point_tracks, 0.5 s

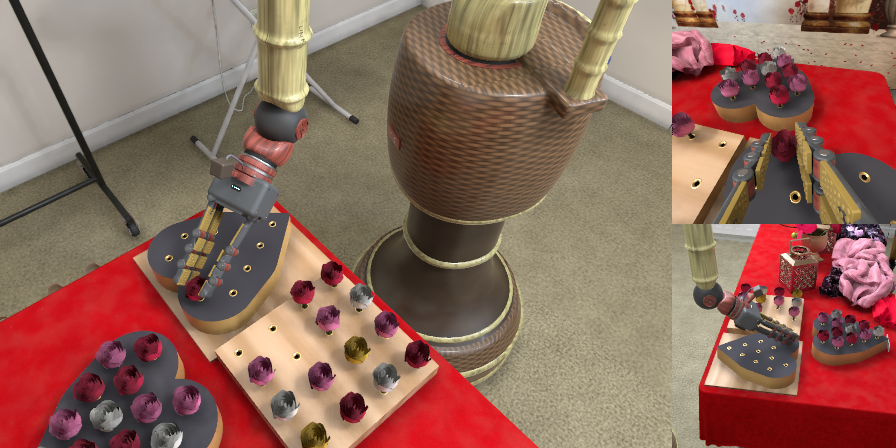R -210 84 792, -45 89 -5, -85 -41 33, 29. Camera 747, 0 -65 -76
0: (234.0, 208.4, 0.798)
1: (210.6, 285.1, 0.784)
2: (186.2, 270.8, 0.801)

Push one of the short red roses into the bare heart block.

0: (234.0, 210.0, 0.800)
1: (213.4, 288.1, 0.785)
2: (184.2, 270.8, 0.805)
